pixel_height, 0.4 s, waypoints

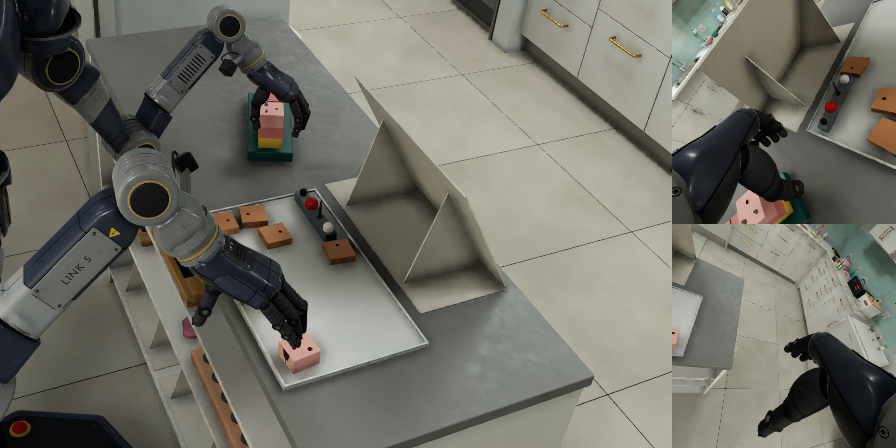R -35 790 779, 0 100 0, 100 0 0, 96, tips 15 -12 123, 21 106 124, 4 106 125, -13 107 122, -28 104 102. L -28 1011 1560, 0 100 0, -99 0 14, 66, tips 15 -6 124, 21 -87 126, 4 -87 125, -13 -88 122, -28 -89 109. Base. Camera 1151, 6 63 78, 100 -9 0

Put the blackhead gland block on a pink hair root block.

R246320361500500500500 L281175122499528500499t500500500i500500500m500501500r500501500l500500500 B500500500
